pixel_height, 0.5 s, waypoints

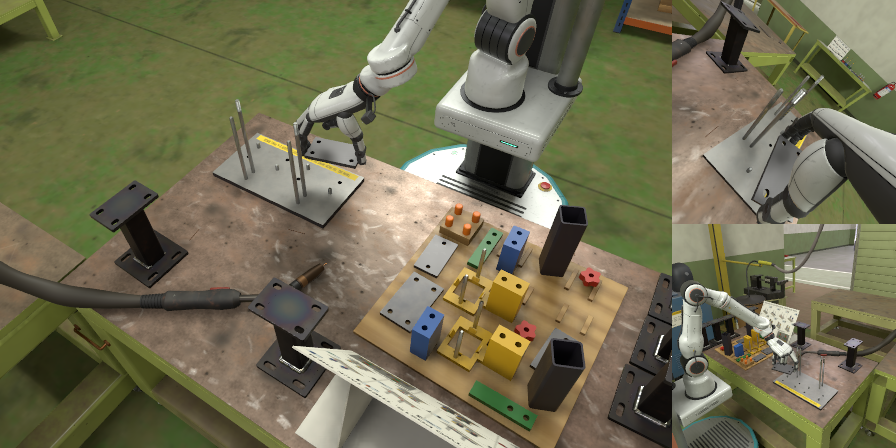R -51 855 971, 0 100 2, -94 -1 34, 123, tips 22 -6 177, 34 138 178, 9 139 178, -15 61 79, -31 60 72. Base. Camera 981, -4 76 65, 100 5 0

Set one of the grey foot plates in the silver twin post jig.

R315166072502525501485t502544501i499479502m499479499r500500499l501499500 B500500500
